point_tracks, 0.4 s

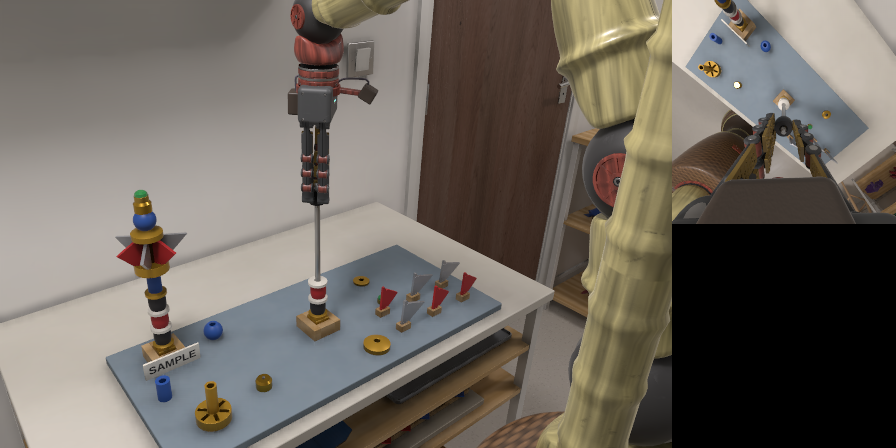R -32 -63 984, -2 89 45, 12 -44 89, 28. Base. Camera 1471, 1 -90 -44
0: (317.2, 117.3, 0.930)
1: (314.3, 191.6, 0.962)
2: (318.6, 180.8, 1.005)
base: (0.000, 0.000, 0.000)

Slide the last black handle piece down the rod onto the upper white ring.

0: (337.4, 145.7, 0.946)
1: (317.4, 214.3, 0.982)
2: (321.3, 203.2, 1.022)
